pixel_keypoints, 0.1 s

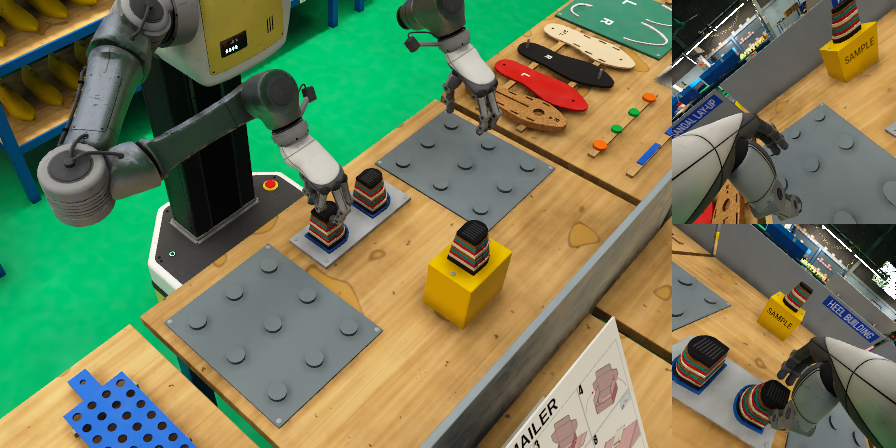R -20 -33 1300, 0 68 74, 73 50 -46, 44, tips 14 20 134, 26 80 135, 7 80 135, -11 46 61. L 267 -219 1465, 0 68 74, -73 -51 46, 69, tips 12 -8 134, 25 -93 135, 7 -94 136, -11 -43 71. Base. Camera 1837, 0 -67 -74

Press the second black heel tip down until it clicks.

R490392493479454492501477495t501505500i500495500m500496500r500497510 L636267500612327499644353501t500500500i500500500m500500500r500500499 B500500500
